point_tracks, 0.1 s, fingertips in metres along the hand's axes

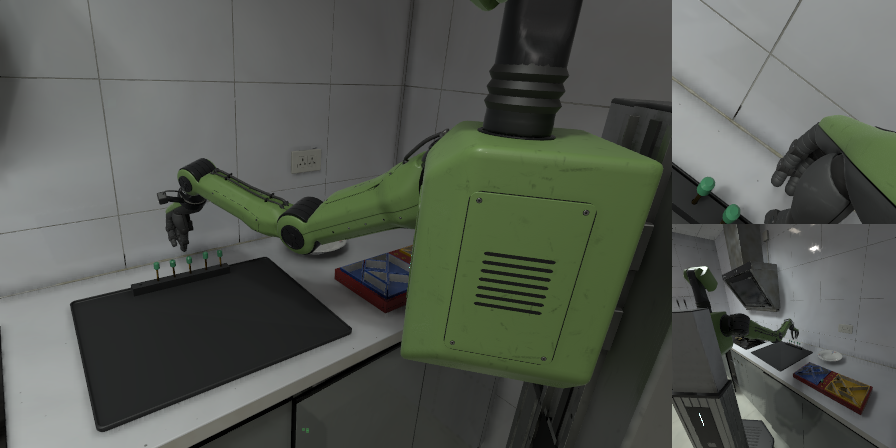R -391 49 1046, -5 93 36, -64 -31 70, 22, tips 15 28 124, 24 65 126, 6 65 125, -10 40 66. Base. Camera 550, 6 -93 -36
0: (175.6, 196.9, 1.003)
1: (182.8, 245.3, 1.031)
2: (176.4, 239.6, 1.060)
3 thumb: (0.015, 0.028, 0.124)
4 index: (0.024, 0.065, 0.126)
5 middle: (0.006, 0.065, 0.125)
6 ring: (-0.010, 0.040, 0.066)
base: (0.000, 0.000, 0.000)

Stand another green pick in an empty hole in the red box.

0: (175.9, 196.9, 1.004)
1: (183.1, 245.2, 1.032)
2: (176.7, 239.5, 1.061)
6 ring: (-0.010, 0.041, 0.066)
base: (0.000, 0.000, 0.053)
